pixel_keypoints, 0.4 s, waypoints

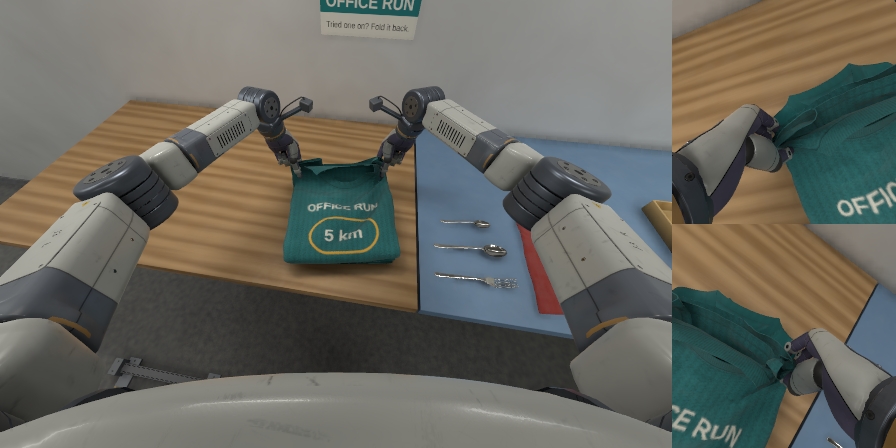R 130 -149 743, -26 87 43, 0 -44 90, 0, tips 10 43 122, 26 52 124, 7 45 63, -10 43 56, -22 42 51. L -108 -148 744, 26 87 43, 0 44 -90, 0, tips 16 -40 123, 18 -58 124, 7 -45 62, -10 -43 56, -22 -42 51. Base. Head 0 54. Camera 609, 0 -59 -81

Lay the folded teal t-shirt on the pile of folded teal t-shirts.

R558360505544423505542421505t508515494i494485492r500499501l501500500 L449361507t501482493i501519491m500501501r500500500l501502502 B500500500
